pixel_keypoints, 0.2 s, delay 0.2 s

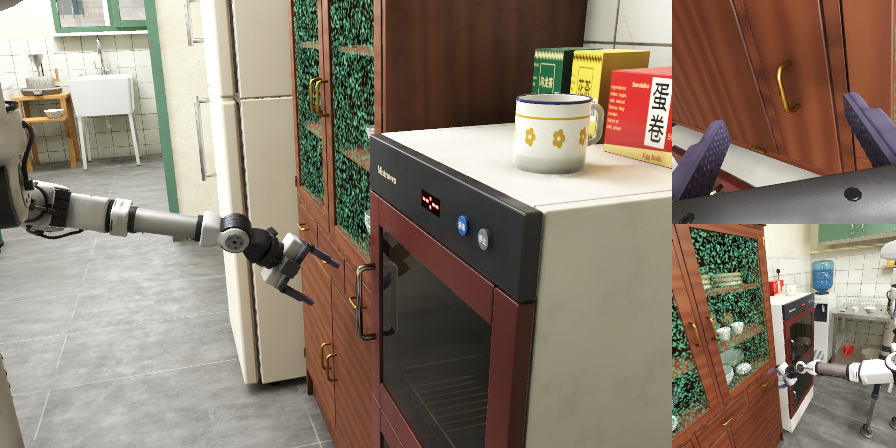R -34 127 1324, 78 49 40, 57 -82 -10, 90. Camera 641, -3 -95 -32

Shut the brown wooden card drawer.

R437546498467613498495553498
